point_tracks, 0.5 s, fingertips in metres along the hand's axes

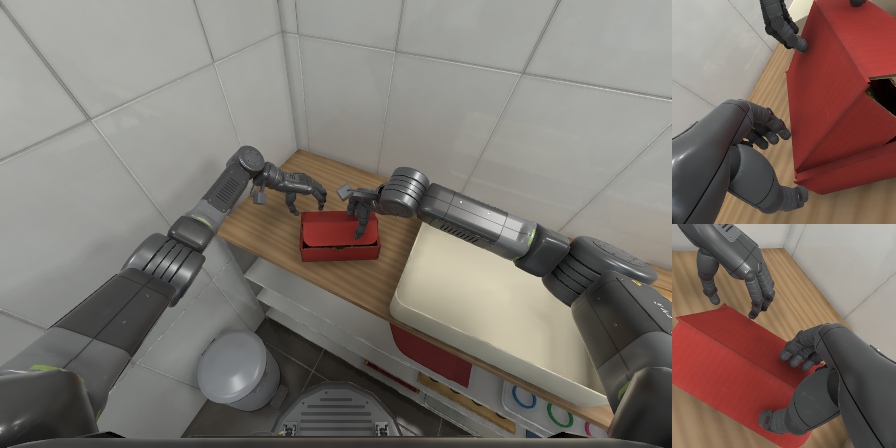R 49 -3 671, -23 67 71, -14 -74 66, 63, tips 15 9 125, 21 86 126, 4 86 126, -12 88 121, -28 84 109. L -81 -46 777, 17 59 79, -96 29 -1, 58, tips 15 -9 124, 22 -81 126, 4 -84 125, -12 -84 122, -28 -87 109. Base. Head 0 50. Camera 1450, 0 -64 -77
0: (369.1, 185.6, 0.586)
1: (357.2, 234.3, 0.644)
2: (351.2, 210.4, 0.698)
3 thumb: (0.015, 0.009, 0.125)
4 index: (0.021, 0.086, 0.126)
5 middle: (0.004, 0.086, 0.126)
6 ring: (-0.012, 0.088, 0.121)
7 little: (-0.028, 0.084, 0.109)
10: (296.0, 177.9, 0.682)
11: (294.9, 211.2, 0.776)
12: (320.3, 203.6, 0.777)
13 thumb: (0.015, -0.009, 0.124)
14 index: (0.022, -0.081, 0.126)
15 middle: (0.004, -0.084, 0.125)
16 ring: (-0.012, -0.084, 0.122)
17 little: (-0.028, -0.087, 0.109)
base: (0.000, 0.000, 0.000)
head: (0.001, 0.872)

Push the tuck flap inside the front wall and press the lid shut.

0: (369.2, 185.7, 0.586)
1: (357.6, 235.7, 0.641)
2: (351.1, 209.3, 0.701)
3 thumb: (0.015, 0.003, 0.124)
4 index: (0.021, 0.089, 0.126)
5 middle: (0.004, 0.089, 0.126)
6 ring: (-0.013, 0.089, 0.121)
7 little: (-0.028, 0.091, 0.109)
10: (296.2, 180.9, 0.686)
11: (294.7, 213.8, 0.781)
12: (320.5, 206.1, 0.781)
14 index: (0.021, -0.084, 0.125)
17 little: (-0.027, -0.087, 0.109)
